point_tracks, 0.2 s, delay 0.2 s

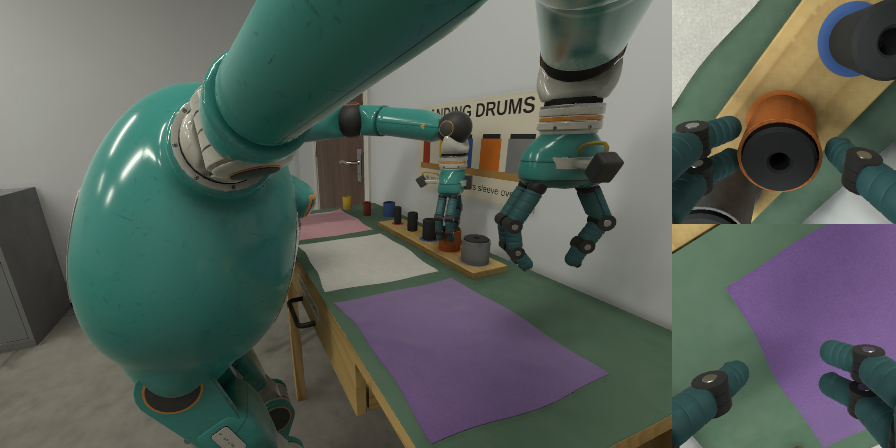R 265 38 394, 3 96 28, -100 1 10, 44, tips 0 -31 145, 12 30 147, -12 30 147. L 273 16 750, 6 96 27, 57 -25 78, 52, tips 0 35 145, 12 -35 146, -12 -34 147. Base. Camera 1160, -5 -96 -28
0: (562.5, 156.2, 0.361)
1: (574.0, 253.7, 0.391)
2: (519.6, 253.6, 0.397)
3: (0.000, -0.031, 0.145)
4: (0.012, 0.030, 0.147)
5: (-0.012, 0.030, 0.147)
10: (451.4, 179.4, 0.718)
11: (453.6, 225.7, 0.778)
12: (444.8, 233.8, 0.722)
13: (0.000, 0.035, 0.145)
14: (0.012, -0.035, 0.146)
15: (-0.012, -0.034, 0.147)
base: (0.000, 0.000, 0.000)

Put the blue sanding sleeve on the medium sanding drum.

0: (562.6, 156.2, 0.361)
1: (574.0, 253.7, 0.391)
2: (519.7, 253.6, 0.397)
4: (0.012, 0.030, 0.146)
10: (451.7, 174.5, 0.715)
11: (454.2, 221.2, 0.777)
12: (444.8, 229.5, 0.717)
13: (0.000, 0.037, 0.145)
14: (0.012, -0.037, 0.146)
15: (-0.012, -0.036, 0.147)
